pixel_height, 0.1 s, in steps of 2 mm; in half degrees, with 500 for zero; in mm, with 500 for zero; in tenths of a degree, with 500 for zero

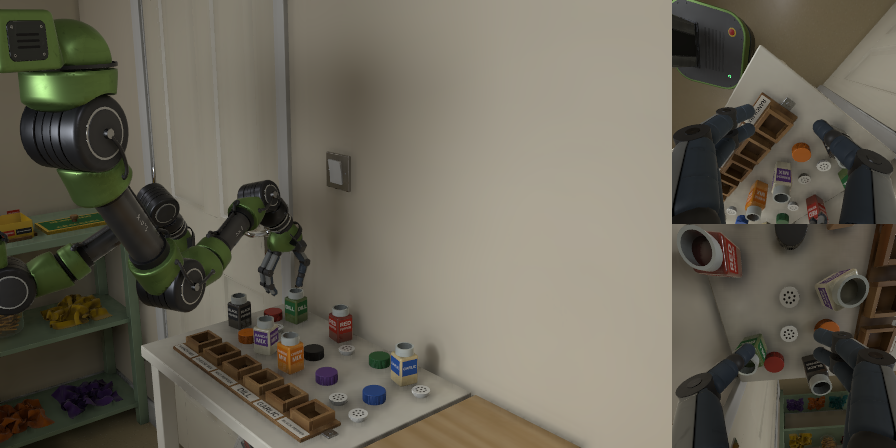R -127 616 1649, -2 100 -1, -77 -2 -64, 64, tips 0 -41 146, 12 40 147, -12 40 147. L -371 616 1615, -1 100 -2, 34 2 94, 64, tips 0 41 145, 12 -40 147, -12 -40 147. Base. Camera 1596, 0 27 96, 100 1 0

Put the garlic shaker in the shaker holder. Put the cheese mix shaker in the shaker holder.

R284283490500500500501t500500500i500501500m500501500 L179289490500500500501t500500500i500499500m500499500 B502497490
